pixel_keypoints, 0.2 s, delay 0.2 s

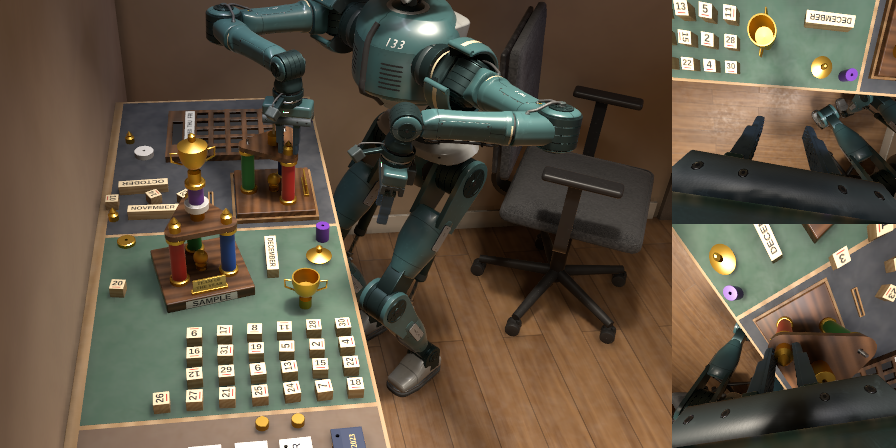R -111 -178 1926, -3 80 60, -99 -11 9, 24. L 95 -31 1701, -18 79 59, 2 -60 80, 54. Base. Camera 1202, 4 -80 -60

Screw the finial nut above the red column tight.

R452317500464382506441388495 L558404500 B500500500
